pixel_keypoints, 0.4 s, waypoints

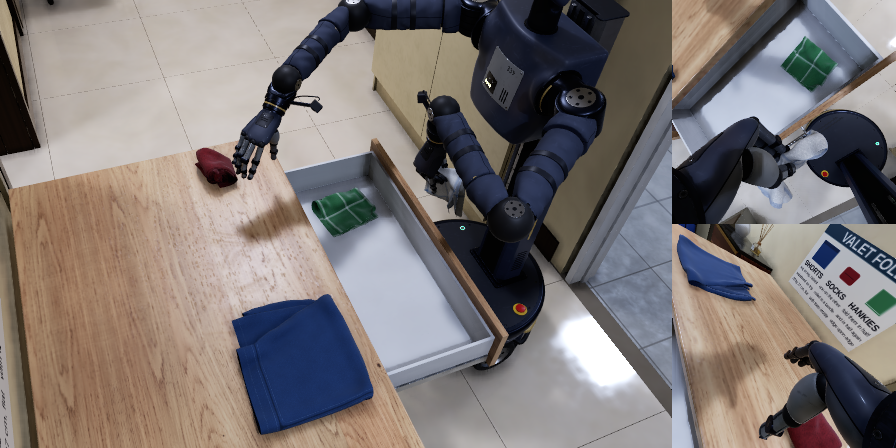R -190 -149 1656, -17 79 60, -47 47 -75, 96, tips 15 -12 123, 21 104 125, 4 106 126, -12 107 122, -28 104 102. L 269 -135 1680, 54 36 76, 75 -62 -24, 0, tips 16 -35 125, 22 -50 126, 2 -49 126, -12 -47 122, -28 -88 110. Base. Camera 2046, 6 -67 -74

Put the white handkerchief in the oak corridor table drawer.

R430349500t500500500i500502499m500500500r500500500l500500501 L584407521607432520601439520t504465483i496521490m503509494r500500500l500499500 B500500500
